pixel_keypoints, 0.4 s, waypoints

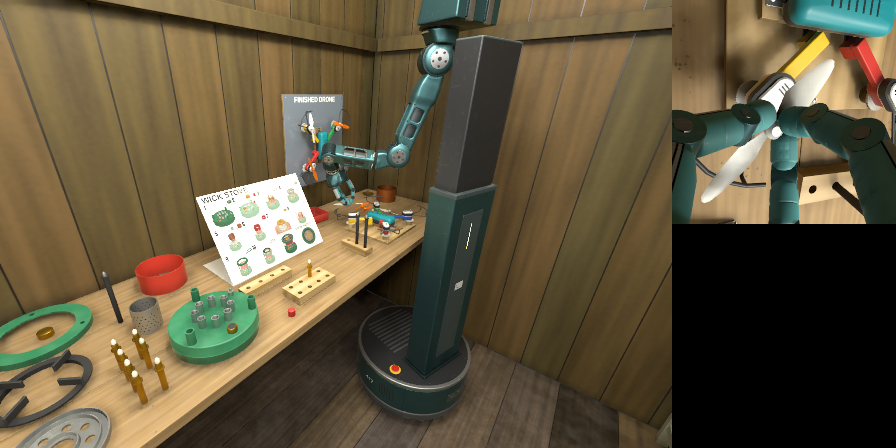R 58 -100 1325, 49 81 34, 41 13 -90, 7, tips 0 -15 152, 5 3 151, -13 7 152. Base. Camera 1352, 1 -92 -40

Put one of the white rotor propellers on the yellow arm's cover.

R502436497515469496516470506t500503499i498498499m507496497 B500500500
